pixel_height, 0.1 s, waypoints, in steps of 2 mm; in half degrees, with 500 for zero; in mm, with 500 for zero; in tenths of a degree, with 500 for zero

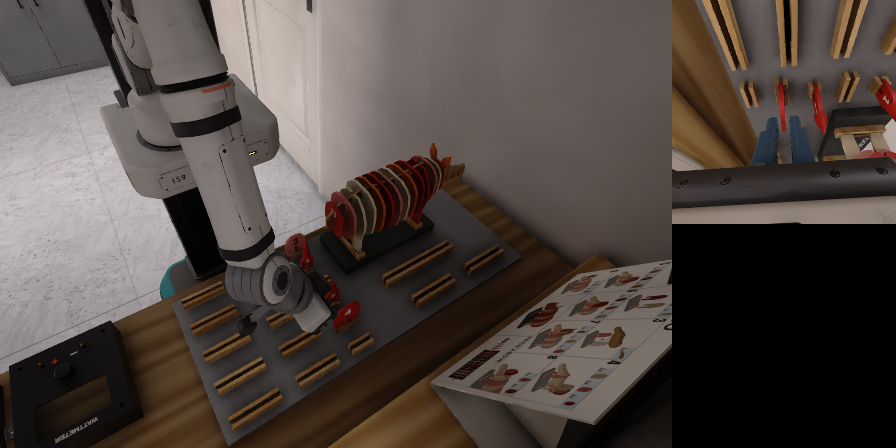R 1 619 345, 42 87 28, -55 0 83, 12. Base. Camera 1495, 2 74 67, 100 -3 0

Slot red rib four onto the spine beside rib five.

R327312433500501500500 B499500500
